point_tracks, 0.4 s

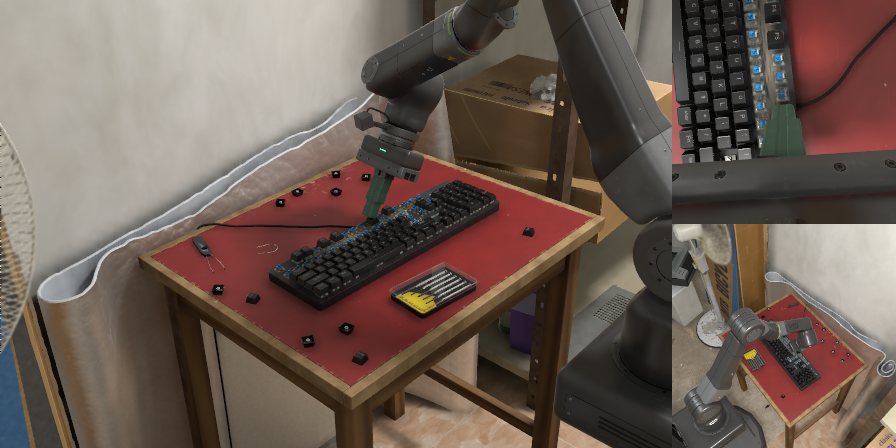R 61 -24 1384, -33 93 17, -65 -36 67, 0. Base. Camera 710, -5 -87 -49
0: (393.9, 144.2, 1.364)
1: (374.0, 211.3, 1.377)
2: (366.2, 207.3, 1.391)
base: (0.000, 0.000, 0.000)

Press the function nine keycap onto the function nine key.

0: (393.5, 144.5, 1.364)
1: (373.6, 211.7, 1.377)
2: (365.9, 207.7, 1.391)
